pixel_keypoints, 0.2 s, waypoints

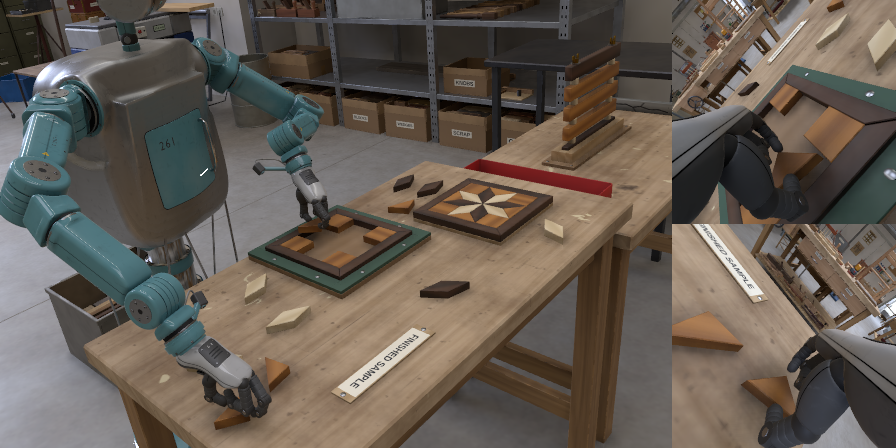R -152 297 984, 11 89 43, 86 13 -49, 30, tips 16 16 107, 16 78 108, 6 44 74. L -48 6 1480, 11 89 43, -60 -29 75, 21, tips 17 -22 106, 17 -71 108, 6 -44 66. Base. Camera 687, -12 -89 -43

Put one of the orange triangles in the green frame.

R390690502391774503418788501t501499500i500500500m499500500 L473433500475500498483506502t500498499i500503499m500500500 B500500500
